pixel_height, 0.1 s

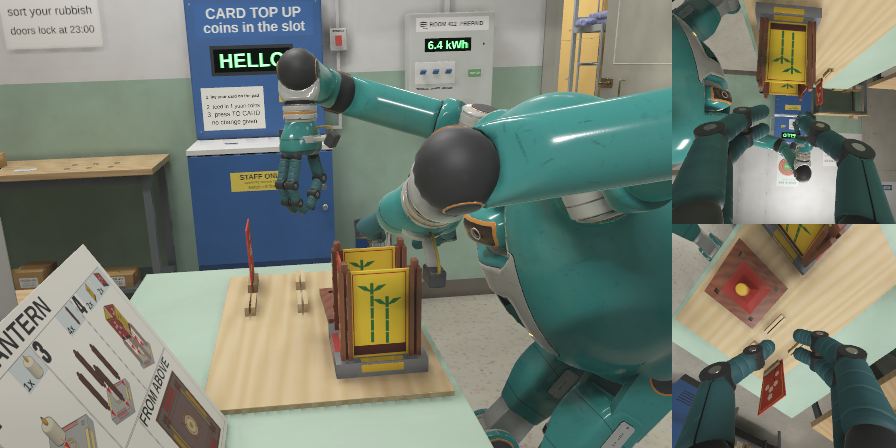R -65 242 998, 0 100 -6, -58 -5 -81, 20, tips 0 -19 145, 12 18 147, -12 18 146. L 71 205 669, -11 49 86, -99 0 -13, 31, tips 0 25 145, 12 -24 147, -12 -24 147. Base. Camera 464, -1 27 96, 100 3 0

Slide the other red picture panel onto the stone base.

R280201214503536500501t500500500i500499500m500499500 L398233259500500500499t500500500i500500500m500500500
